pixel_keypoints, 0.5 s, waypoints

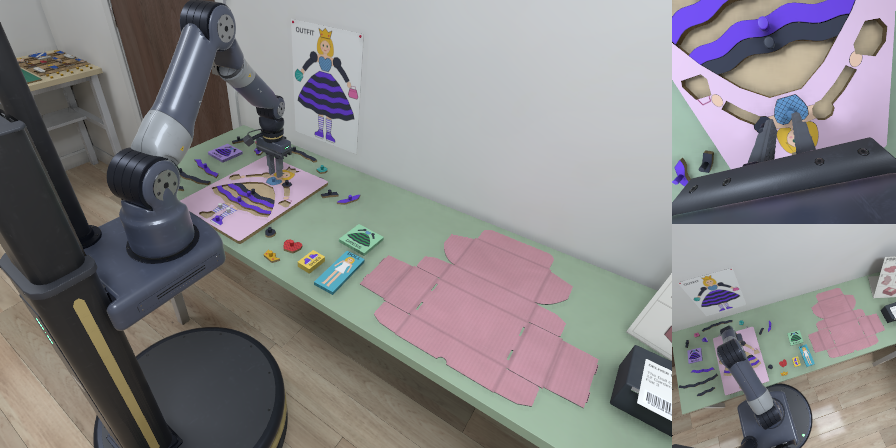R -199 -172 1371, -2 79 61, -80 -38 47, 24. Base. Camera 763, 2 -79 -61

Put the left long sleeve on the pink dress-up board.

R491383463496437466484431465 B500500500
